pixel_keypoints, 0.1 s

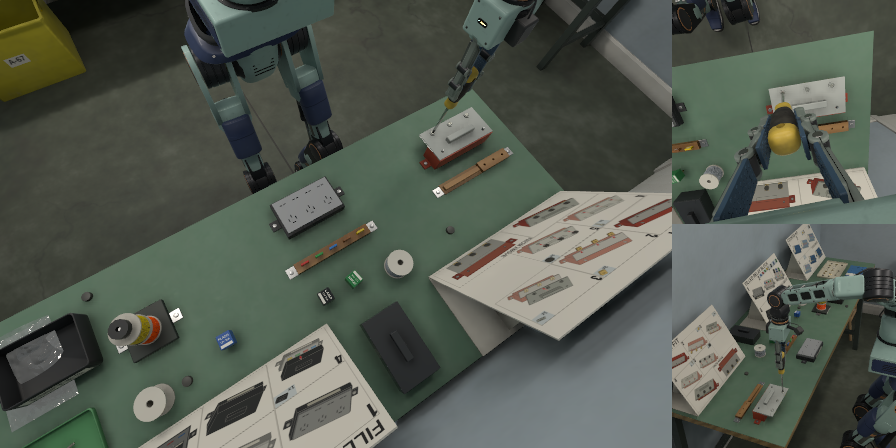R 252 -278 629, -4 33 94, 80 -56 23, 31. Base. Camera 701, 5 -33 -94

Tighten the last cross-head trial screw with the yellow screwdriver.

R655211505616300505632285503 B500500500
